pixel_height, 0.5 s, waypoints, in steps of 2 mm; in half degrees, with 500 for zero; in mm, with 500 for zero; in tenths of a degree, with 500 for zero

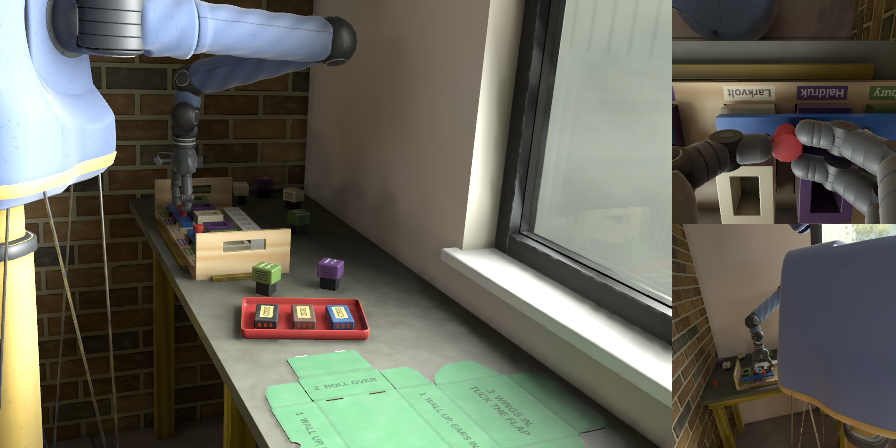R -392 587 2052, -1 100 0, -32 -1 95, 16, tips 0 -20 158, 15 19 160, -15 18 159. Base. Camera 1518, 2 28 96, 100 -6 0

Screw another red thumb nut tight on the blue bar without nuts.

R182208466500546500485t500507497i500494497m500495497 B500500500
